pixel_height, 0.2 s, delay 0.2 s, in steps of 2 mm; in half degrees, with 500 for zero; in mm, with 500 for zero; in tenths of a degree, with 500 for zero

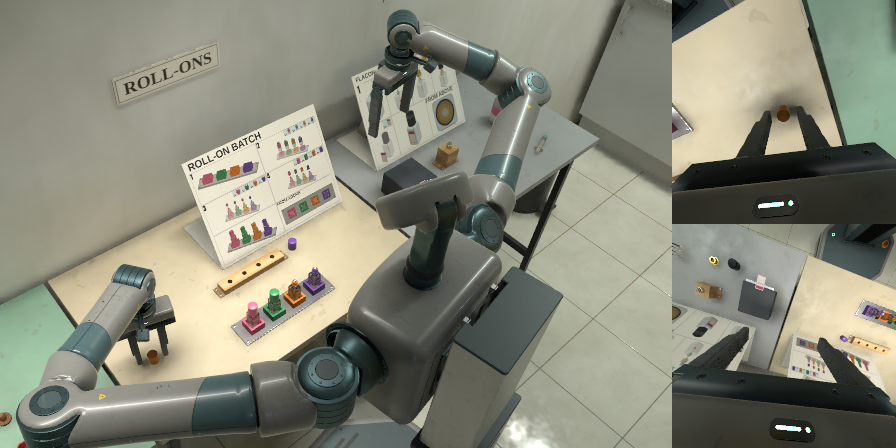R 203 1020 1352, 0 100 1, -63 1 -78, 128. L -342 1308 808, 0 100 0, -90 0 -44, 48. Base. Camera 2137, 5 72 69, 100 -6 0

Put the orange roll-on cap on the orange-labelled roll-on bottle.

R388118559 L151354411500500500500 B500500500
